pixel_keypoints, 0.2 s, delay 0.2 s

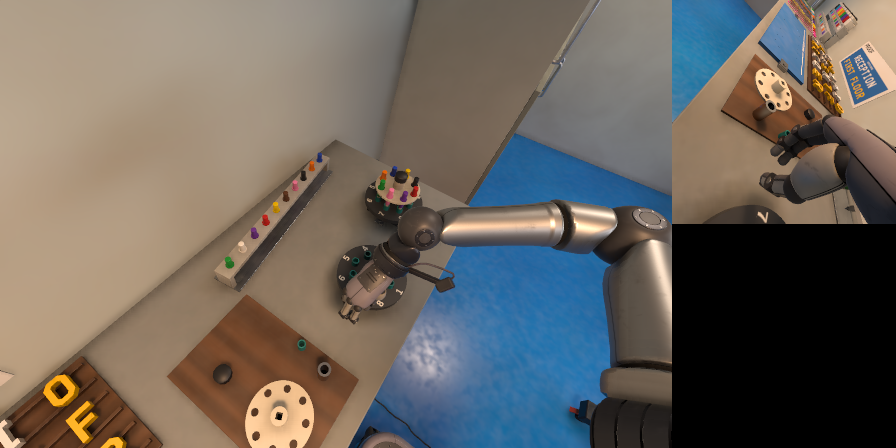R 46 163 568, -9 62 78, -81 41 -41, 18, tips 12 24 105, 20 55 105, 5 55 105, -8 34 55. Base. Camera 630, 8 -61 -79

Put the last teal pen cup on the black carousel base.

R471625461477657467462672470t500500500i500500500m500500500r500500500
